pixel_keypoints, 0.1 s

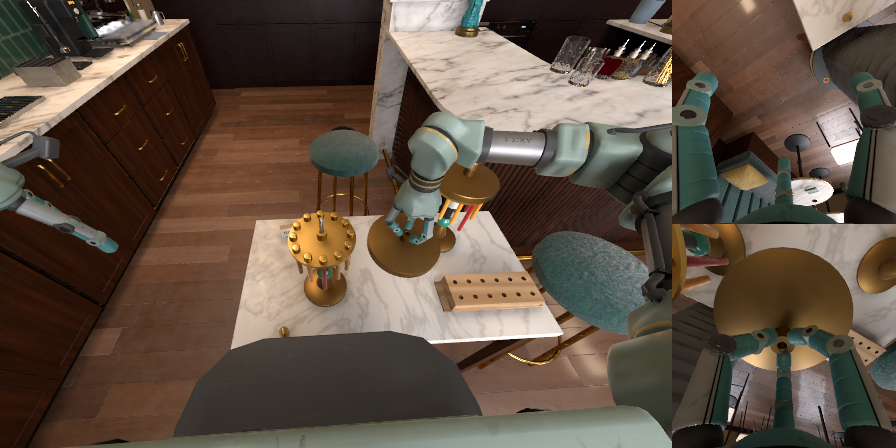R 169 17 596, 0 64 77, 100 -3 2, 19, tips 0 -17 145, 13 6 144, -19 11 147. L -417 34 362, 0 65 76, 100 -4 4, 142, tips 0 82 147, 71 -41 147, -71 -41 147. Base. Camera 759, 0 -64 -76

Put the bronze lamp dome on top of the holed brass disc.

R591405373570476394581475393t500515493i480497489m525483484 L128439500 B500500500
